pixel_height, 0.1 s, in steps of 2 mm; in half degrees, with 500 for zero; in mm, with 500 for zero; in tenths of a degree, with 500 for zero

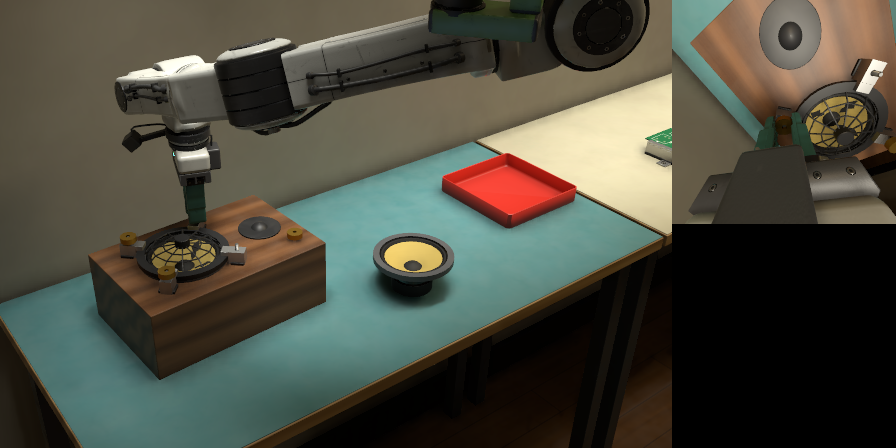R -230 693 1200, 0 100 0, 29 0 -96, 23. Base. Camera 1650, 0 51 86, 100 0 0

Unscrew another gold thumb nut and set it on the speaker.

R194209479500441500490 B500500500
